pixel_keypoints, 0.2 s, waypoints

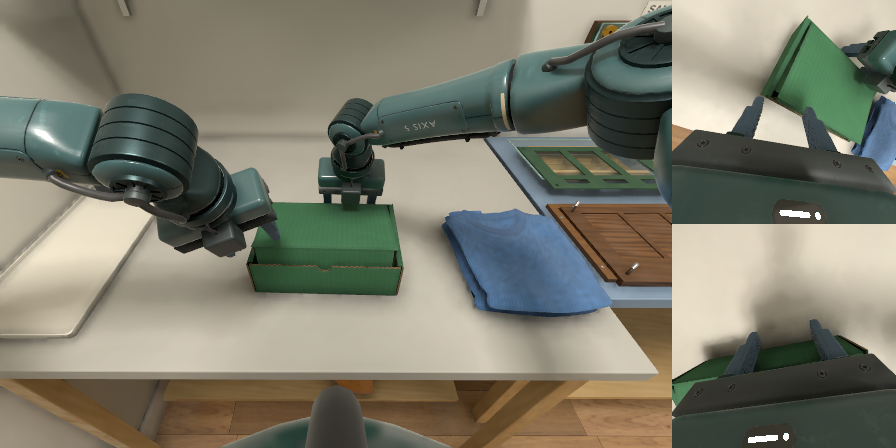R 26 -35 617, 0 49 87, 100 3 -2, 69. L -117 21 420, 10 36 93, 94 -35 3, 55. Base. Head 0 42. Camera 433, 0 -74 -67

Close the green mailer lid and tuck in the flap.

R521388449499457450536460450 L321446514403480517355519514 B500500500
